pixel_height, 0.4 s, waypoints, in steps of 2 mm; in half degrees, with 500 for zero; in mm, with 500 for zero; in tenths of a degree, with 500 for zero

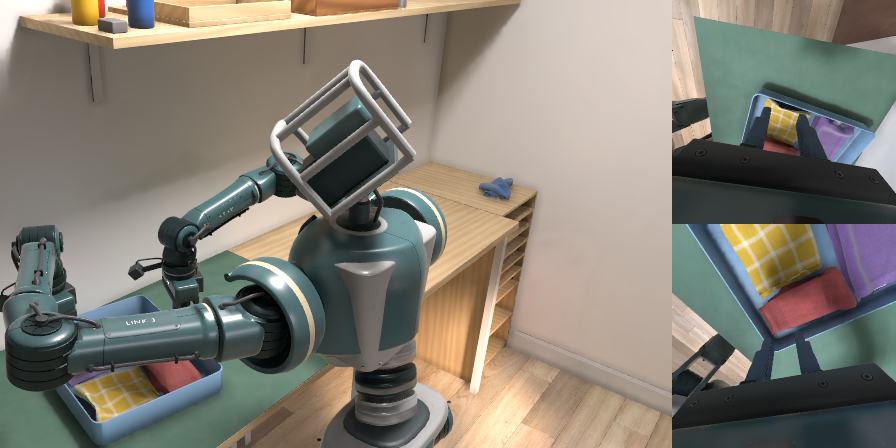R -277 778 1155, -1 100 -1, -47 0 88, 30. L -471 727 989, 0 100 0, -75 0 66, 36. Base. Camera 1723, 3 41 91, 100 -6 0

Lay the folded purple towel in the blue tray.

done
